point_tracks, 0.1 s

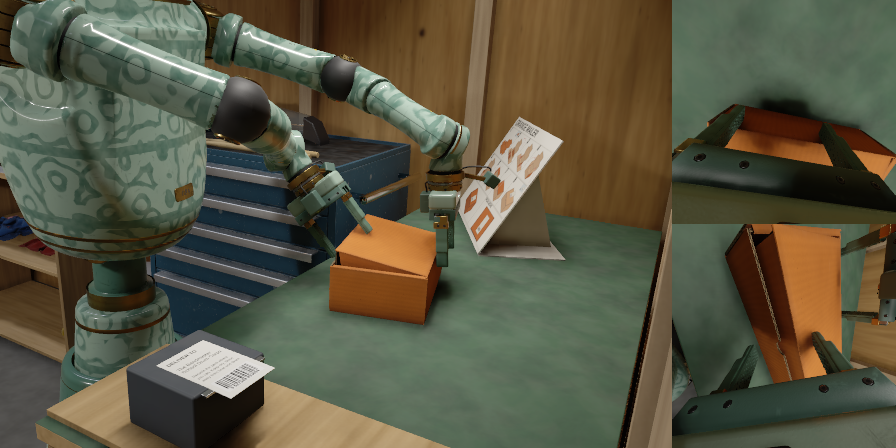R 24 29 1138, 59 80 4, 75 -54 -39, 75. L 207 51 1131, 5 97 25, -27 25 -93, 104. Base. Camera 450, 3 -96 -29
0: (310.2, 187.2, 1.133)
1: (329.0, 251.1, 1.156)
2: (367.1, 224.7, 1.119)
10: (444.1, 187.6, 1.101)
11: (441.1, 260.1, 1.073)
12: (447.9, 240.6, 1.189)
base: (0.000, 0.000, 0.000)

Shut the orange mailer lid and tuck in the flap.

0: (308.7, 195.7, 1.139)
1: (327.4, 259.1, 1.161)
2: (365.1, 233.2, 1.125)
10: (444.2, 187.7, 1.101)
11: (441.1, 260.2, 1.073)
12: (448.0, 240.7, 1.188)
